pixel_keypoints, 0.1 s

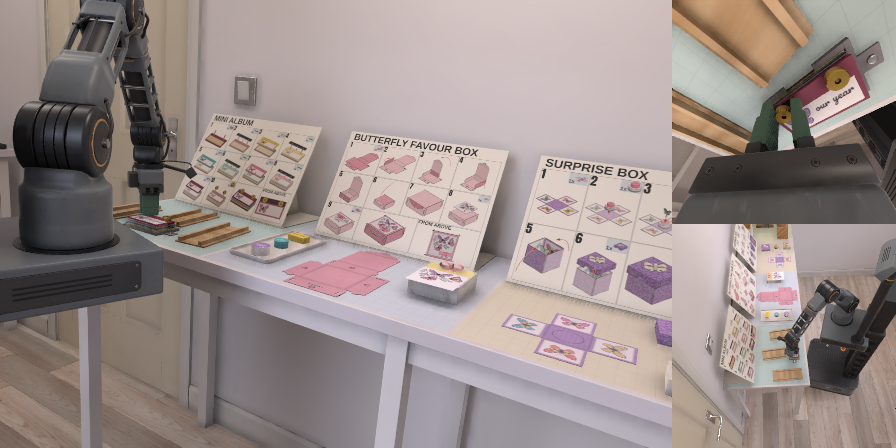R -464 -37 1331, -7 97 23, 47 24 -85, 19. Camera 356, 9 -97 -23

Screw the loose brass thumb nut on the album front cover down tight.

R313405500315474499311478501
